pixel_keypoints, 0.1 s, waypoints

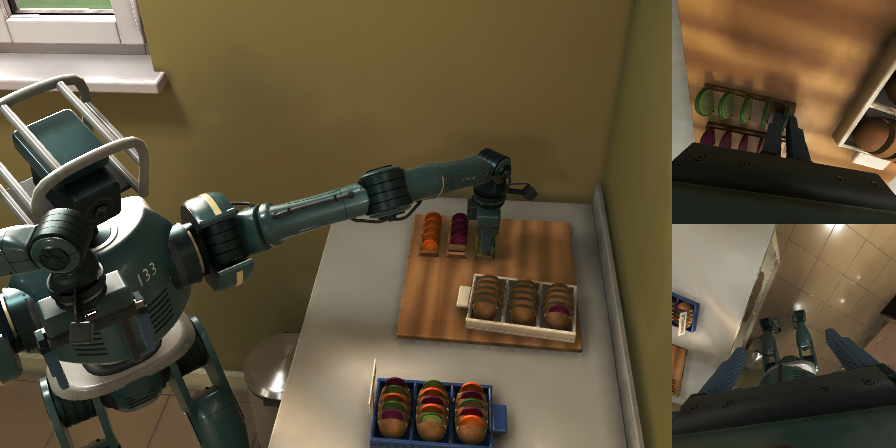R -312 183 1034, 7 79 62, -86 36 -36, 110. L 330 45 1677, 7 78 63, -17 63 -76, 8. Base. Camera 1136, -7 -79 -62

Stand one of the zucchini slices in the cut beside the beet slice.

L651463500648533501648524498 B500500500
